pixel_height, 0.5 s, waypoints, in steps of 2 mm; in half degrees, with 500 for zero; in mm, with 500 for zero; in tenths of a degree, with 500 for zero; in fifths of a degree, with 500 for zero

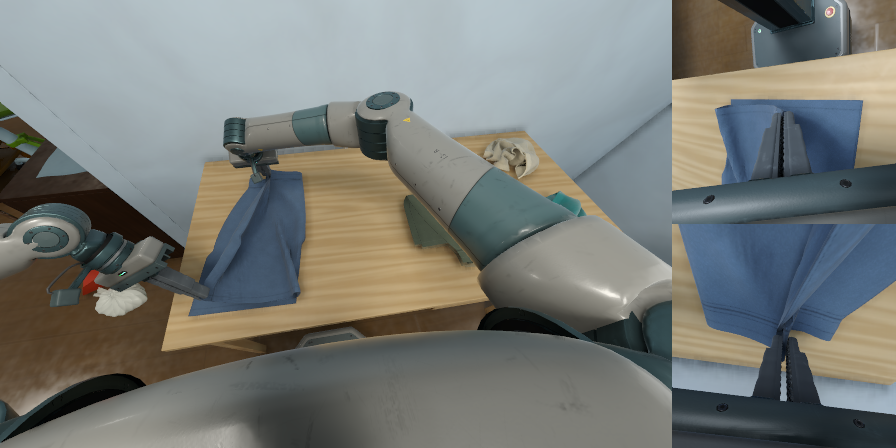R -245 568 581, -7 88 46, -99 0 -15, 7. L -310 521 144, 47 87 -13, -87 44 -22, 2. Base. Head -9 57. Camera 1436, 0 84 54, 100 0 0

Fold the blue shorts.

R263176420500500500501 L198301430516497490498 B500500500
